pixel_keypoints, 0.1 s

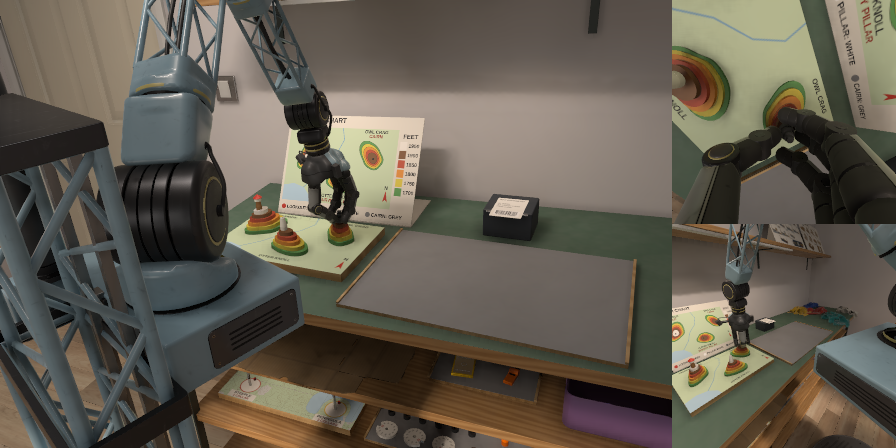R 2 -27 1398, 24 83 50, 77 -48 41, 16, tips 0 -15 175, 30 1 174, 0 25 180, -30 0 174. Base. Camera 661, -9 -90 -42

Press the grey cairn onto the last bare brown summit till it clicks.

R488420500492490498507475502t500488500i500515502m500506499r500515502 B500500500
